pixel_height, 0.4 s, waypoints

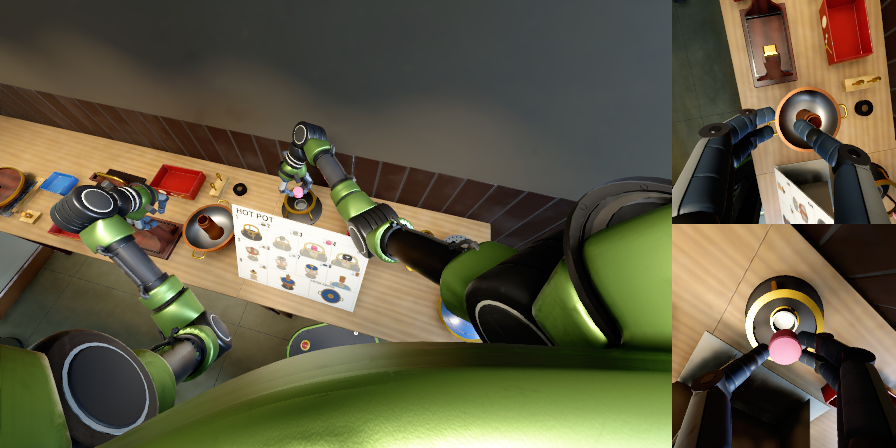R -137 771 513, 0 100 -1, 89 0 47, 29, tips 0 -24 145, 12 22 146, -12 22 146. L -509 638 341, -30 94 17, 50 0 87, 21, tips 0 19 145, 12 -18 147, -12 -18 147. Base. Camera 907, 0 90 44, 100 0 0

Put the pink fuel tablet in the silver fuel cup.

R297194109500496500485t500507498i500494498m500494499 L154214269500500500501t500500500i500500500m500500500 B500500500
